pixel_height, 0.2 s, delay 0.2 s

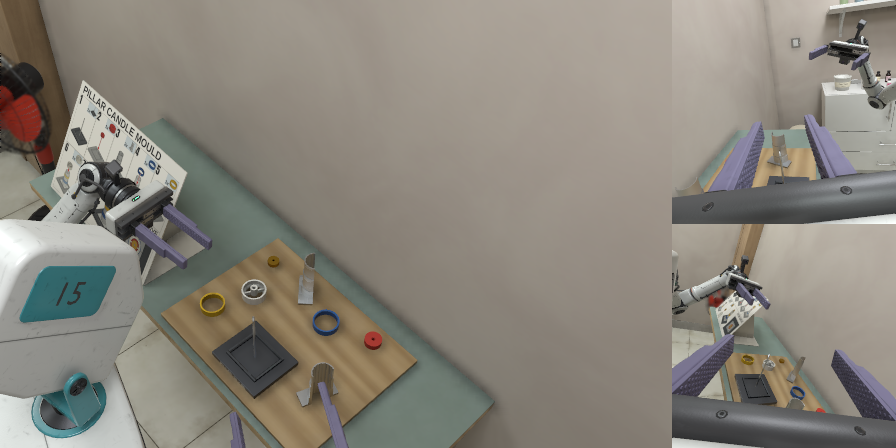R -23 962 503, -25 10 96, 93 -24 27, 128. L -202 1001 835, 79 11 -60, -60 -4 -80, 53. Camera 1291, 5 74 68, 100 -6 0

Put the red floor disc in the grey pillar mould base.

R279407329500500500500 L229258329483516496500
